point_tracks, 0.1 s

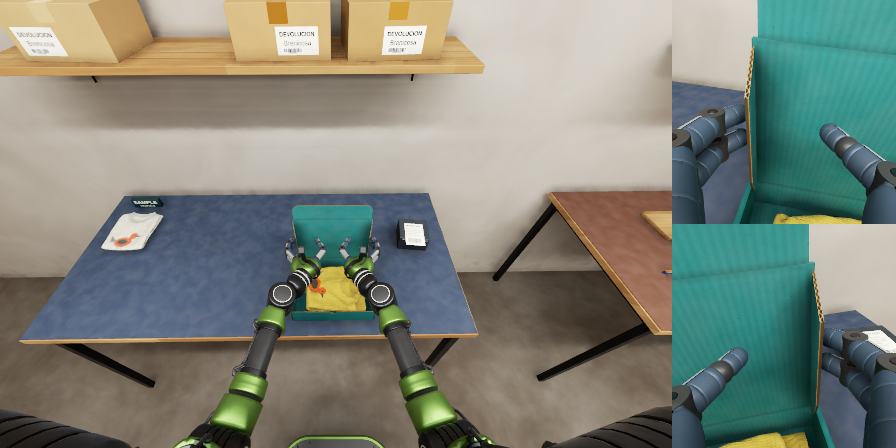R 82 60 926, 13 -61 78, 99 9 -9, 60, tips 0 -40 145, 12 37 147, -12 37 146. L -104 61 926, -12 -61 78, 99 -9 8, 59, tips 0 40 145, 12 -37 146, -12 -37 146. Base. Head 0 48. Camera 953, 0 -67 -74
0: (357.6, 267.5, 0.832)
1: (347.8, 239.8, 0.930)
2: (371.9, 242.1, 0.923)
3: (0.000, -0.040, 0.145)
4: (0.012, 0.037, 0.147)
5: (-0.012, 0.037, 0.146)
10: (305.1, 267.8, 0.832)
11: (315.7, 240.1, 0.930)
12: (291.8, 242.4, 0.923)
13: (0.000, 0.040, 0.145)
14: (0.012, -0.037, 0.146)
15: (-0.012, -0.037, 0.146)
base: (0.000, 0.000, 0.000)
head: (0.001, 0.837)

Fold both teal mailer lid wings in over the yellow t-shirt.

0: (360.5, 267.3, 0.833)
1: (350.7, 239.6, 0.930)
2: (374.3, 241.9, 0.923)
4: (0.012, 0.036, 0.147)
5: (-0.012, 0.036, 0.146)
10: (302.1, 267.6, 0.833)
11: (312.7, 240.0, 0.930)
12: (289.3, 242.2, 0.923)
14: (0.012, -0.035, 0.146)
15: (-0.012, -0.035, 0.146)
